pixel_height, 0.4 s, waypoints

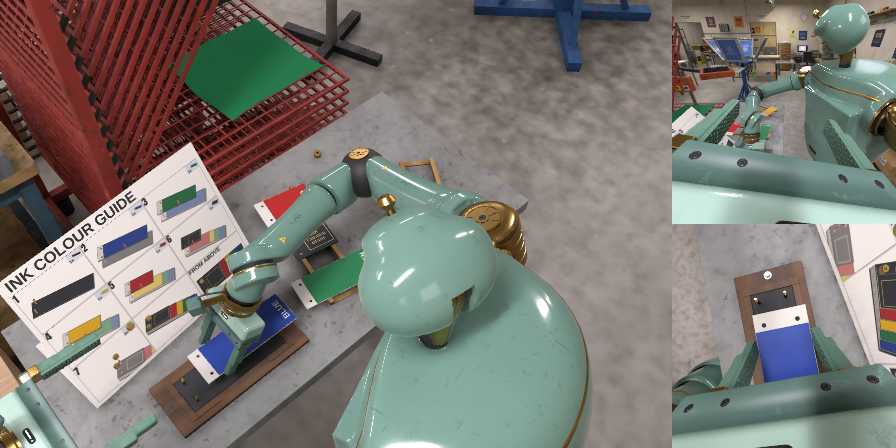R -210 1137 557, -37 88 -31, -66 -2 75, 69. L -255 762 333, 74 7 67, 64 23 -73, 110. Base. Camera 1201, 0 80 60, 100 0 0

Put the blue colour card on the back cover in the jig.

R215355065499499500490 L117382439 B500500500
